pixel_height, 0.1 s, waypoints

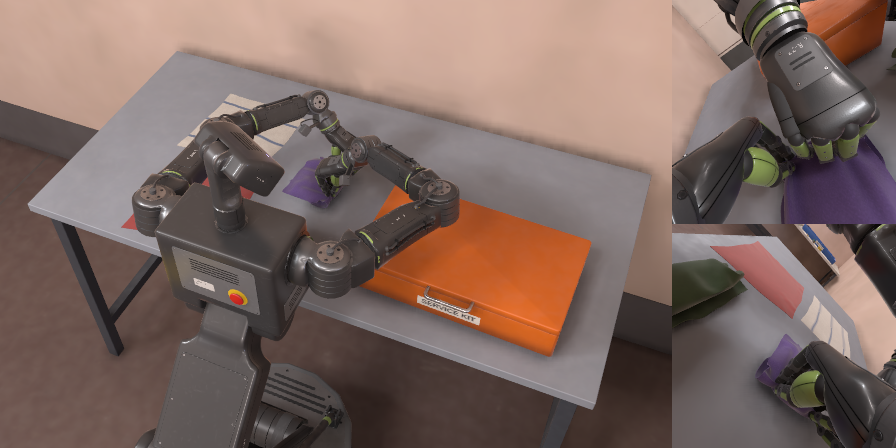R -49 1524 1503, 2 100 5, -91 0 40, 0, tips 14 40 125, 19 52 126, 4 50 126, -13 48 122, -28 49 109. L -7 1524 1579, -4 99 -14, -91 2 41, 0, tips 16 -38 125, 23 -51 126, 5 -52 124, -13 -47 122, -28 -49 109. Base. Camera 1562, -2 74 67, 100 2 0

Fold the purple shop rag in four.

R338197027499500500500t504529487i501485493m500491495r500501500l500500500 L353178025500500499500t501473488i497516493m500504498r500500500l500499500 B500500500
